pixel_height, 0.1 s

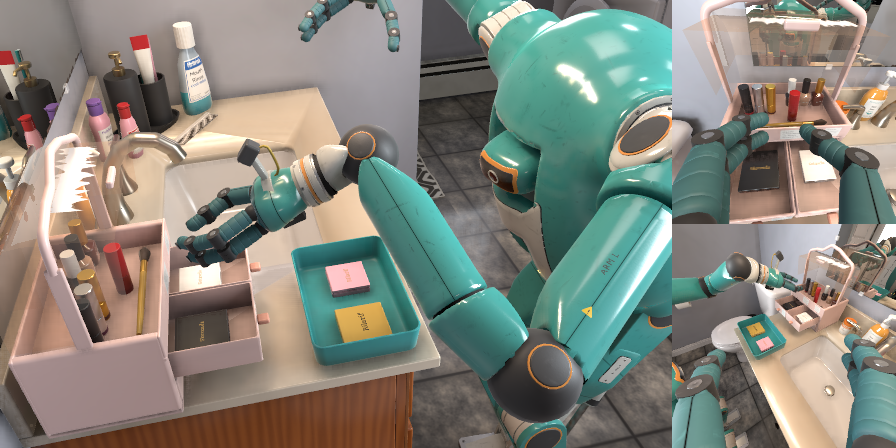R 6 329 964, -33 49 -81, -94 -9 33, 126, tips 0 -75 146, 12 74 147, -12 74 147. L -195 443 598, -92 39 -9, -9 1 100, 33, tips 0 26 145, 12 -25 146, -12 -25 147. Camera 642, -3 59 81, 100 5 0

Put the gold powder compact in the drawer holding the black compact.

R348035313500500500500 L227235197491514493507t500503500i500497500m500496500
